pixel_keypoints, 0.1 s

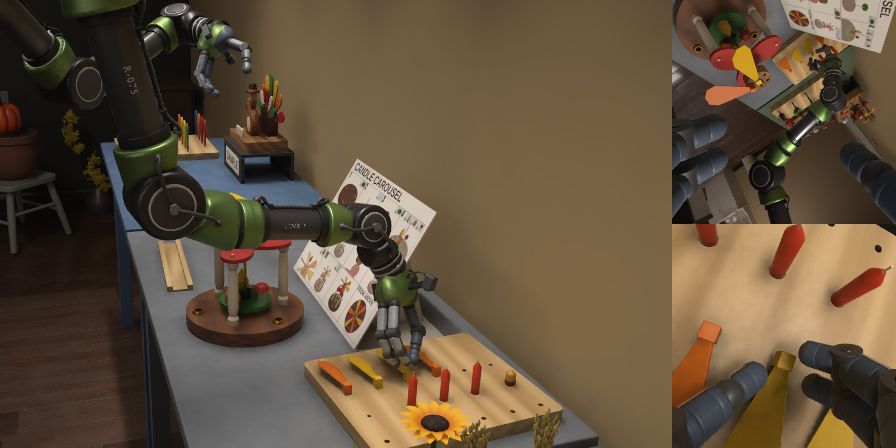R 119 224 1293, 14 97 -19, -62 -7 -78, 20, tips 0 -19 146, 12 18 146, -12 18 147. L -230 -313 1648, 33 82 -47, 85 -47 -23, 70, tips 0 44 145, 12 -43 146, -12 -43 146. Base. Camera 685, 3 -95 -32

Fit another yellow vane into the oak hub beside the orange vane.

R561605498576708496566711499t500500500i500500500m500500500 L379224500411265500375299500t500501500i500500500m500500500 B500500500
